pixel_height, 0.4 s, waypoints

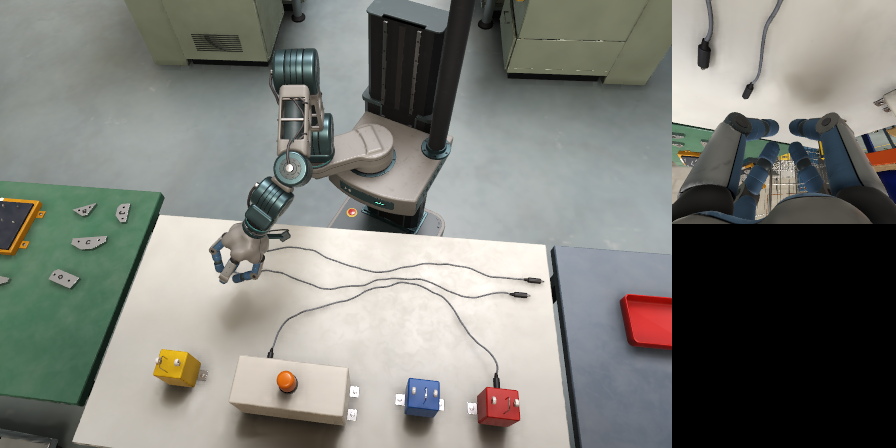R -327 989 475, -54 80 -27, -21 -44 -87, 26, tips 0 -22 157, 23 0 158, 0 22 157, -22 0 157. Base. Camera 1100, -6 85 52, 100 7 0

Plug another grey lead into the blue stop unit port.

R216258087502556498500t500500500i501500500m500500500r500500500 B500500500
